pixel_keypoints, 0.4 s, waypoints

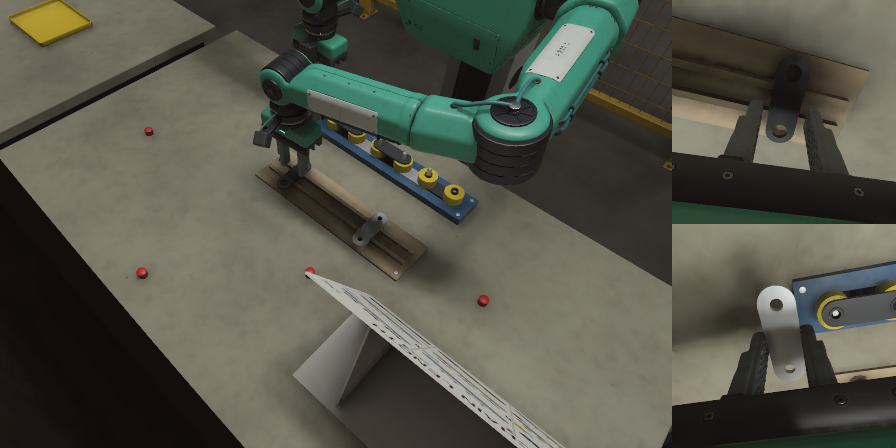R -35 -309 1035, -3 61 80, 74 55 -39, 29. L -85 -121 956, -2 59 81, -79 -50 35, 37. Base. Camera 742, 2 -60 -80

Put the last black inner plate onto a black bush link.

R483214500477283498489295502 L455356521448411519468430519 B500500500
